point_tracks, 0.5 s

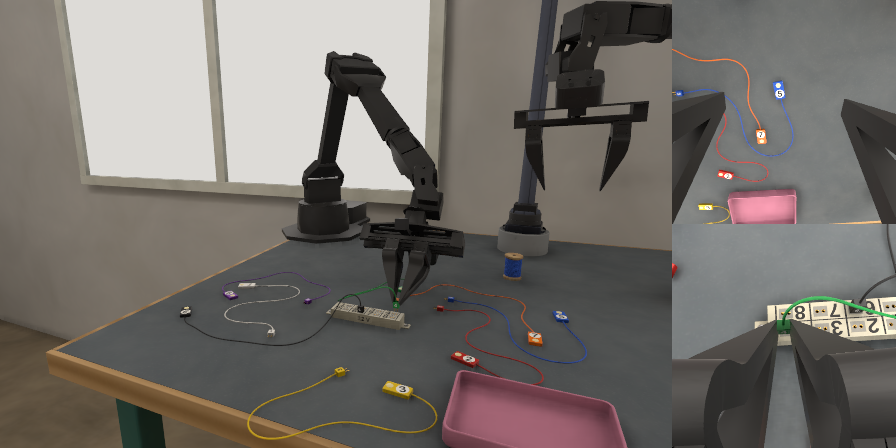R 87 101 565, -27 86 -44, -91 -7 41, 7. L 328 -58 567, 7 97 23, 87 5 -49, 66. Camera 258, -1 -98 -22
0: (413.8, 221.6, 0.618)
1: (407.2, 297.1, 0.559)
2: (388.4, 294.2, 0.571)
10: (576.9, 90.9, 0.539)
11: (608.2, 181.2, 0.546)
12: (536.7, 181.0, 0.588)

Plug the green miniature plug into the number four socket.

0: (413.1, 224.3, 0.620)
1: (405.1, 299.0, 0.561)
2: (389.6, 296.6, 0.570)
10: (576.9, 90.9, 0.539)
11: (608.1, 181.3, 0.546)
12: (536.6, 181.0, 0.588)
